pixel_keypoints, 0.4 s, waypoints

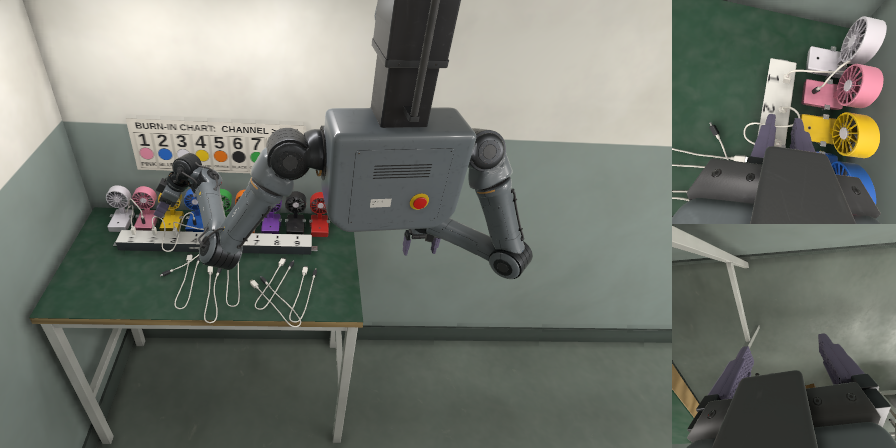R 297 92 1672, -7 77 63, 99 -5 16, 94. L -582 -46 1559, -59 63 50, -2 -63 77, 25. Base. Camera 1133, 7 -77 -63

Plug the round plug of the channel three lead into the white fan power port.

R588498500567538500597536500 L342441497330474496323483493 B500500500
